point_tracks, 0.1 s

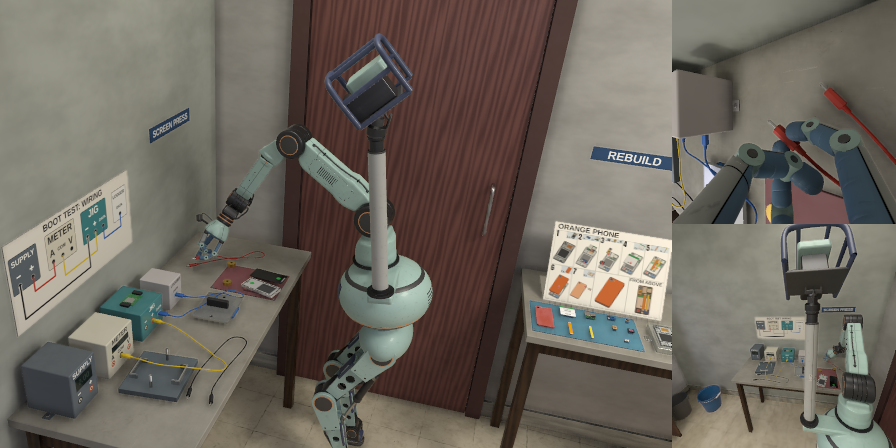R -505 119 2277, -57 82 -5, 54 41 73, 16, tips 0 25 106, 12 4 144, -9 2 142. Base. Camera 2006, 8 -90 -43
0: (217.4, 228.5, 2.283)
1: (195.4, 253.3, 2.264)
2: (202.2, 256.9, 2.290)
3: (0.000, 0.025, 0.106)
4: (0.012, 0.004, 0.144)
5: (-0.009, 0.002, 0.142)
base: (0.000, 0.000, 0.000)

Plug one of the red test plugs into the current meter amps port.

0: (218.5, 213.8, 2.273)
1: (197.4, 239.1, 2.260)
2: (201.4, 241.4, 2.275)
3: (0.000, 0.025, 0.107)
4: (0.000, 0.002, 0.138)
5: (0.002, 0.001, 0.136)
